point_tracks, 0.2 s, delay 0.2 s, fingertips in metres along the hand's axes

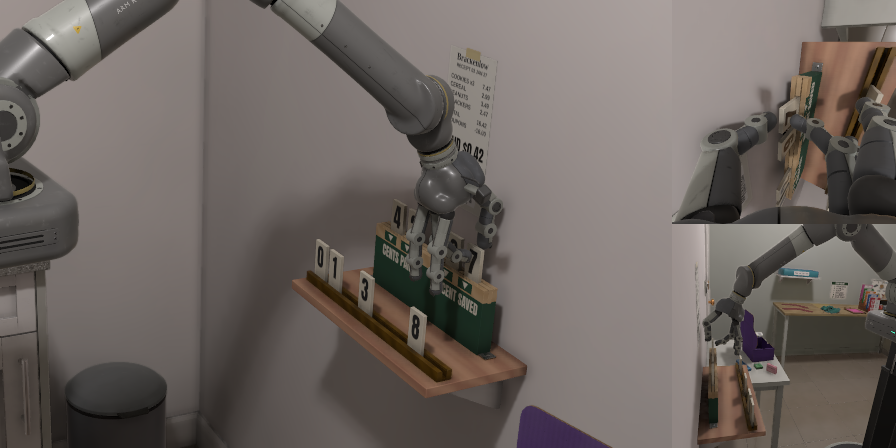R 224 34 1841, 35 78 52, -80 54 -26, 17, tips 0 -22 176, 30 101 173, 0 18 178, -30 100 173. Camera 1734, 6 -94 -35
0: (449.8, 185.8, 1.778)
1: (480.1, 237.6, 1.846)
2: (462.8, 249.9, 1.836)
3 thumb: (0.000, -0.022, 0.176)
4 index: (0.030, 0.101, 0.173)
5 middle: (0.000, 0.018, 0.178)
6 ring: (-0.030, 0.100, 0.173)

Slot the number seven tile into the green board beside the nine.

0: (425.1, 154.8, 1.742)
1: (462.6, 205.1, 1.814)
2: (431.5, 226.1, 1.796)
3 thumb: (0.000, -0.035, 0.176)
4 index: (0.030, 0.123, 0.158)
5 middle: (0.000, 0.033, 0.178)
6 ring: (-0.030, 0.124, 0.158)
